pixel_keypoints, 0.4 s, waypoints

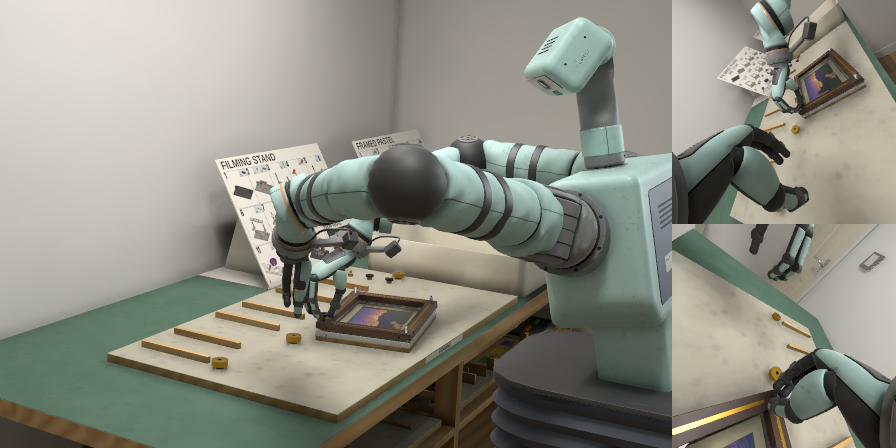R -20 154 1675, -4 98 21, -94 4 -34, 10, tips 13 28 104, 18 51 105, 4 52 106. L -63 125 1482, -4 98 20, 17 20 -96, 42, tips 13 -12 104, 18 -66 105, 3 -67 105. Base. Camera 560, 4 -98 -20

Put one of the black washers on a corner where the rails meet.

R490531501493630500483630502t501507498i499495498m500496499 L461506500t500500500i500500500m500500500 B500500500
